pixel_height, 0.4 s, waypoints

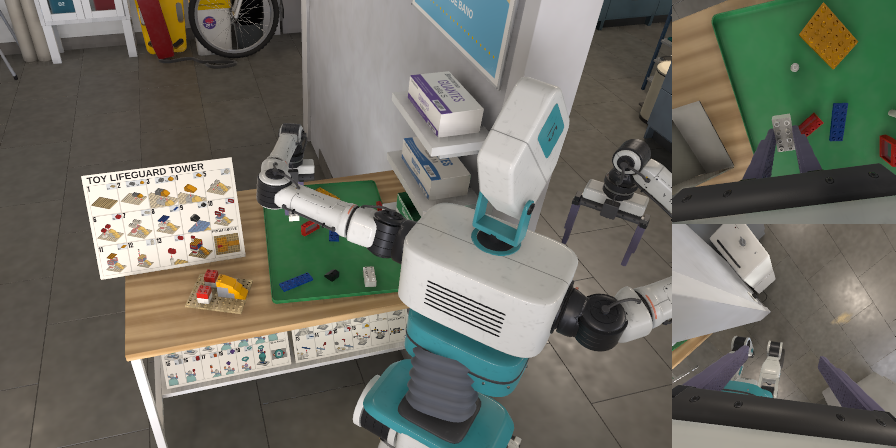R 635 943 1069, 0 100 0, 84 0 -54, 128. L -111 1165 1482, 0 99 -11, 99 1 11, 30. Base. Camera 1246, 1 64 77, 100 -2 0

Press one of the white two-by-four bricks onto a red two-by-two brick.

R594247303500500500500 L269228102499449499490 B500500500
